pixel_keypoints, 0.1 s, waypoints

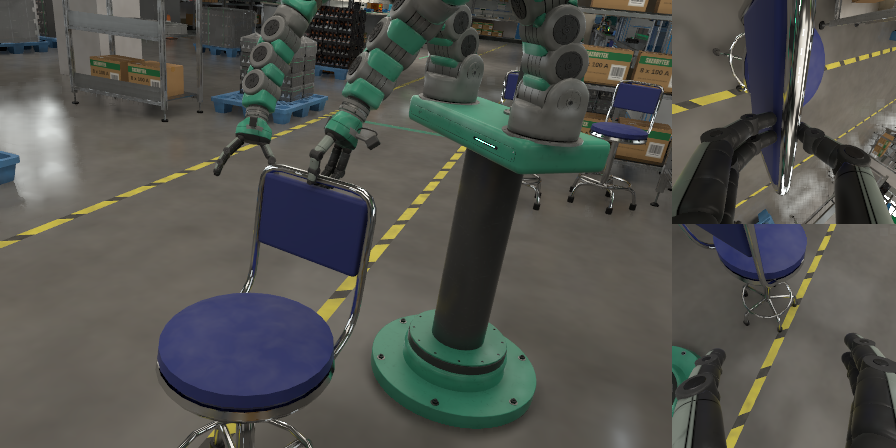R -227 -127 1364, -13 97 -22, -98 -16 -14, 126, tips 0 -75 146, 12 74 147, -12 74 147. L -38 -88 1090, -47 88 -3, -40 -24 -89, 17, tips 0 18 145, 12 -16 146, -12 -15 147. Camera 1122, 9 -92 -39

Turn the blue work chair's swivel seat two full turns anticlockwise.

R418359500 L478348525455424521458428510t500487495i500509497m500511496
